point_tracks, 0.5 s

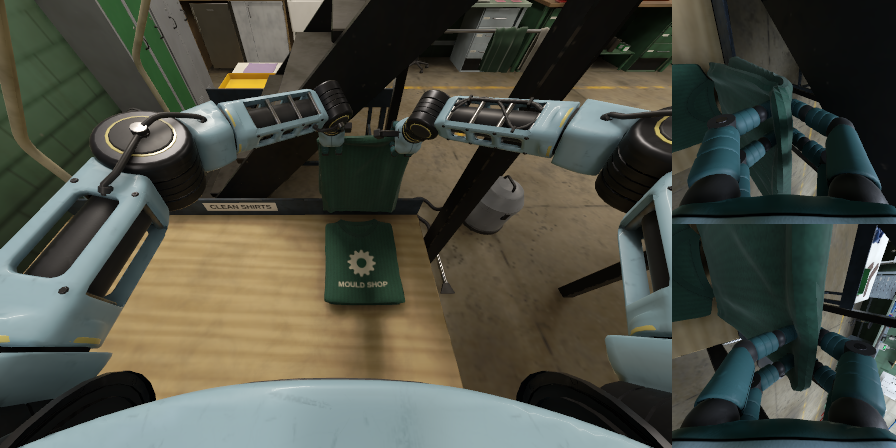R 182 -228 658, 0 -7 100, -1 -100 -7, 3, tips 18 7 126, 19 26 130, -19 25 130, -19 7 126. L -12 -243 656, -1 -7 100, -1 -100 -7, 4, tips 19 9 129, 19 -11 128, -19 -9 128, -19 10 129. Base. Head 0 54. Camera 821, 0 -58 -82
0: (410.9, 132.0, 0.539)
1: (396.9, 149.5, 0.659)
2: (396.9, 141.6, 0.657)
3: (0.018, 0.007, 0.126)
4: (0.019, 0.026, 0.130)
5: (-0.019, 0.025, 0.130)
6: (-0.019, 0.007, 0.126)
10: (330.5, 124.9, 0.536)
11: (330.9, 135.7, 0.655)
12: (331.0, 144.0, 0.657)
13: (0.019, 0.009, 0.129)
14: (0.019, -0.011, 0.128)
15: (-0.019, -0.009, 0.128)
16: (-0.019, 0.010, 0.129)
base: (0.000, 0.000, 0.000)
head: (0.000, 0.949)

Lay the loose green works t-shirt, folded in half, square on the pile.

0: (411.3, 131.5, 0.539)
1: (397.2, 148.3, 0.659)
2: (397.2, 141.4, 0.658)
3: (0.019, 0.024, 0.114)
4: (0.019, -0.009, 0.113)
5: (-0.019, -0.009, 0.113)
6: (-0.019, 0.032, 0.104)
10: (330.5, 124.9, 0.537)
11: (330.9, 135.8, 0.656)
12: (331.0, 142.9, 0.657)
13: (0.019, -0.012, 0.117)
14: (0.019, 0.019, 0.109)
15: (-0.019, 0.020, 0.108)
16: (-0.019, -0.022, 0.107)
head: (-0.002, 0.948)
